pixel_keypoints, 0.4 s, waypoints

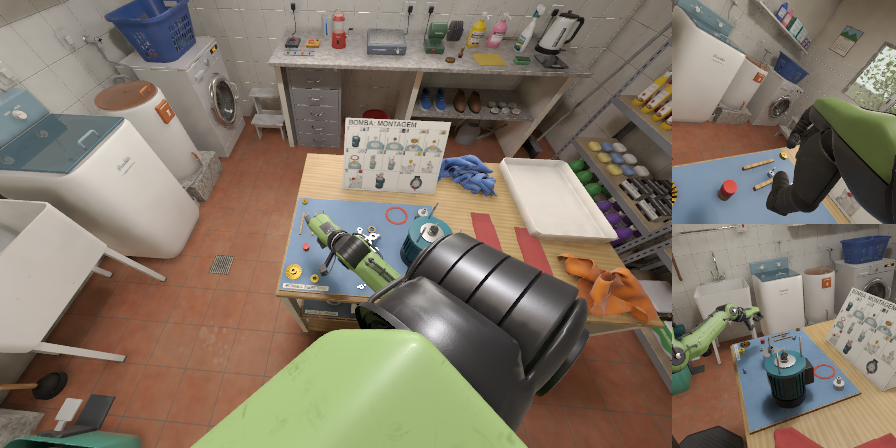R -69 33 748, -23 23 95, -53 -85 8, 20, tips 17 23 107, 17 71 108, 6 43 74, -10 40 66. Base. Head -38 56. Camera 799, 0 -56 -83

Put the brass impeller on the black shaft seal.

R455536604459571551453554577i500500500m500500500r500500499 B500500500
